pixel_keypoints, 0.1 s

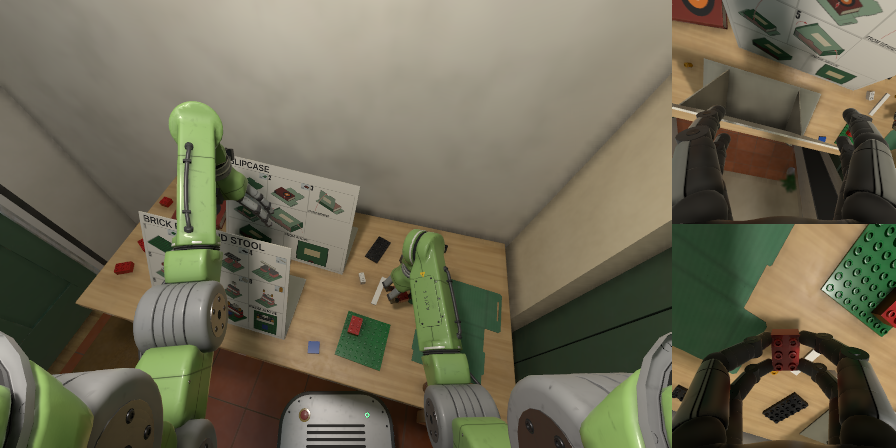R 190 196 841, 0 56 83, -96 23 -16, 25, tips 18 -18 146, 18 23 146, -18 22 146, -18 -19 146. L -234 -19 697, 0 57 82, 100 0 -1, 126, tips 18 74 147, 18 -74 147, -18 -74 147, -18 74 147. Base. Head 0 55. Camera 863, 0 -57 -82

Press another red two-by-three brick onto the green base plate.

R573573499569597497560602500t500525488i500463481m500463480r500536480 L386435500 B500500500 E501500
